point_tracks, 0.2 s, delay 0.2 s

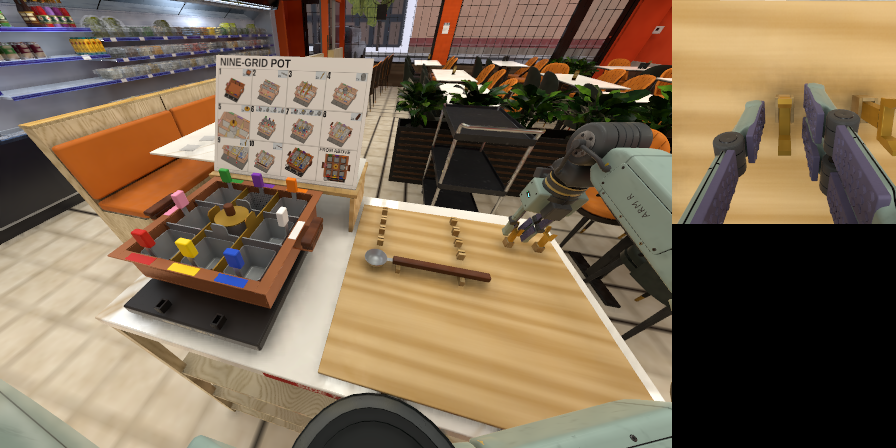R 458 15 566, 5 60 80, 97 16 -19, 28. Base. Camera 1343, 0 -76 -65
0: (550.1, 196.2, 0.470)
1: (505.6, 227.5, 0.571)
2: (526.9, 230.7, 0.562)
base: (0.000, 0.000, 0.000)

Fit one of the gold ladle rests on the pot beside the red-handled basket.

0: (550.4, 196.2, 0.470)
1: (512.0, 228.5, 0.568)
2: (520.9, 229.8, 0.564)
